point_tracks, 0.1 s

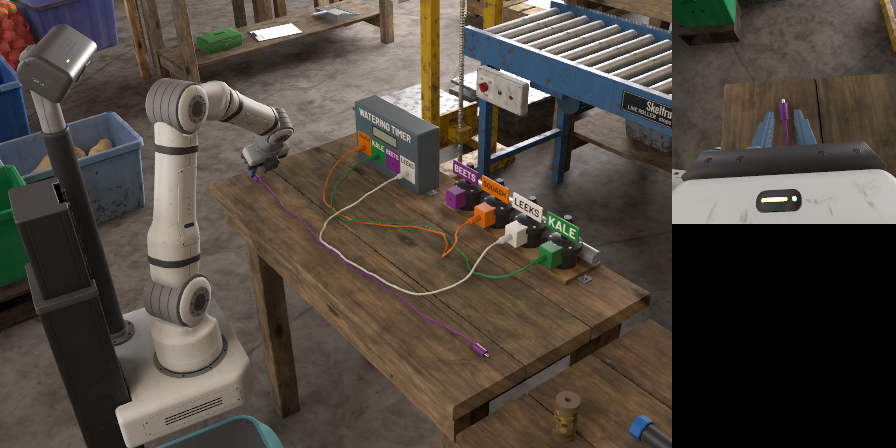R -206 -142 2018, -28 41 87, 82 -36 44, 28. Base. Camera 1834, -7 -84 -54
0: (266.2, 146.4, 1.914)
1: (249.1, 172.1, 2.008)
2: (264.9, 166.1, 2.029)
base: (0.000, 0.000, 0.000)

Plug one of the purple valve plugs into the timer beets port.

0: (265.1, 150.7, 1.929)
1: (248.2, 176.0, 2.022)
2: (264.0, 170.0, 2.043)
